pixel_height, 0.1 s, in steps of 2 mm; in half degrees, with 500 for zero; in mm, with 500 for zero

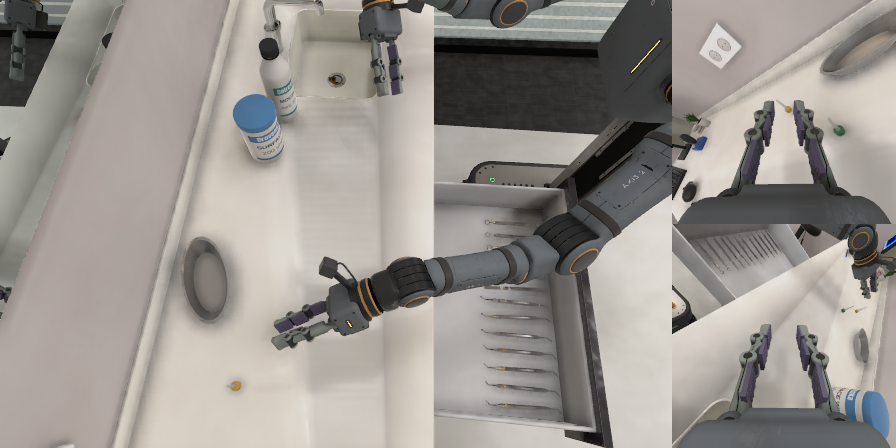R 81 662 570, 15 57 -81, -69 -52 -49, 34. L -118 691 76, -90 30 -30, -6 61 79, 26. Camera 1653, -4 93 37, 100 5 0

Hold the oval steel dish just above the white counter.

R388085495 L284329479516495501500
